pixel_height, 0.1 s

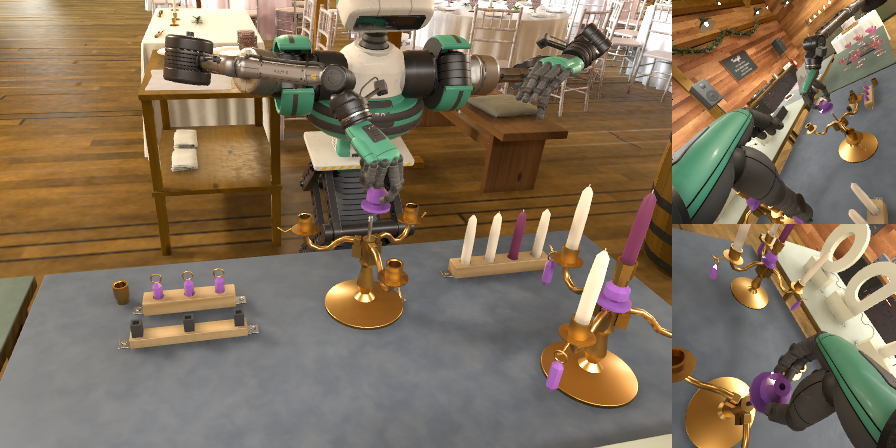R 100 445 925, 0 100 0, 72 0 -70, 32, tips 15 17 125, 24 65 125, 6 63 125, -10 42 56, -22 42 51. L 431 323 1129, -37 86 -34, 63 50 59, 96, tips 15 12 123, 21 -106 124, 4 -106 125, -13 -107 122, -28 -104 102. Base. Camera 716, 2 49 87, 100 -4 0

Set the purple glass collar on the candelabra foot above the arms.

R372194262501499501485t501516498i499492498m499493497r500500501l501499501 L531104392500500500500 B500500500
